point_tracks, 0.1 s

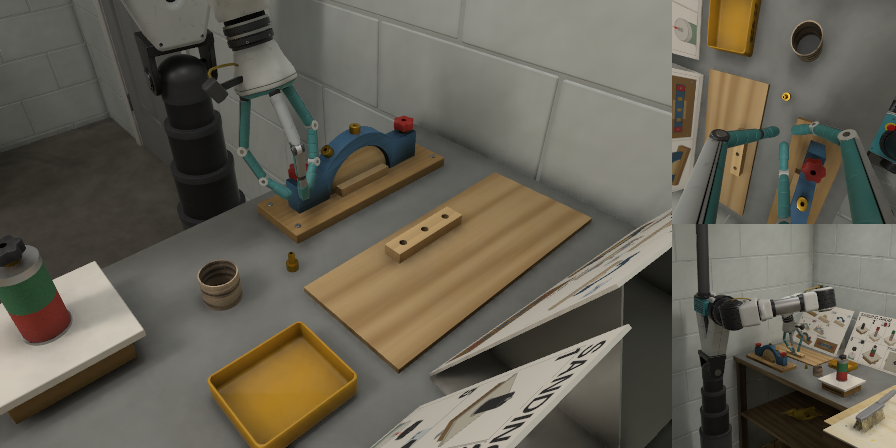R -51 -48 750, 27 87 41, -36 -30 88, 19, tips 0 -15 198, 16 10 198, -13 7 197. Camera 517, -4 -79 -62
0: (272.5, 106.8, 0.701)
1: (303.4, 192.2, 0.733)
2: (295.0, 185.3, 0.767)
3: (0.000, -0.015, 0.198)
4: (0.016, 0.010, 0.198)
5: (-0.013, 0.007, 0.197)

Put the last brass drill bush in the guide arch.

0: (274.6, 134.7, 0.665)
1: (303.6, 219.5, 0.716)
2: (281.5, 210.6, 0.744)
3: (0.000, -0.018, 0.199)
4: (0.019, 0.011, 0.200)
5: (-0.016, 0.009, 0.199)
